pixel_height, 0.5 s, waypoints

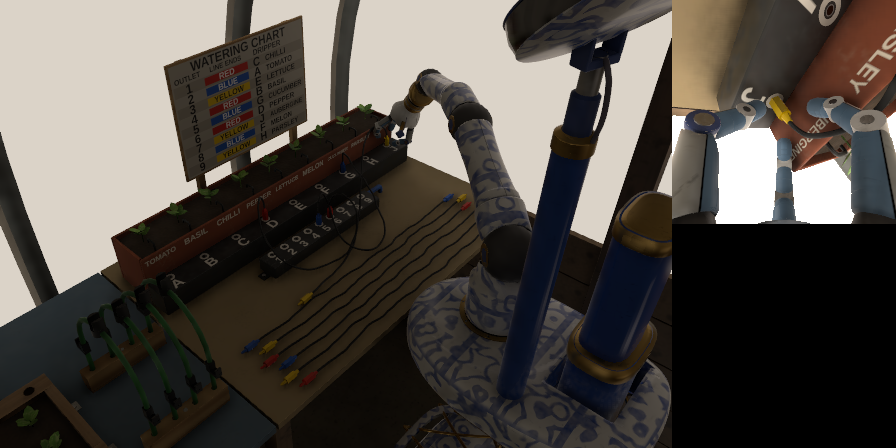R 148 939 1635, -38 85 36, -62 -53 58, 48, tips 0 -29 146, 30 18 146, -28 16 147. Base. Camera 1037, -1 62 79, 100 1 0

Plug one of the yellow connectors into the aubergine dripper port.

R402135121491508498501t500500500i500501501m502499500
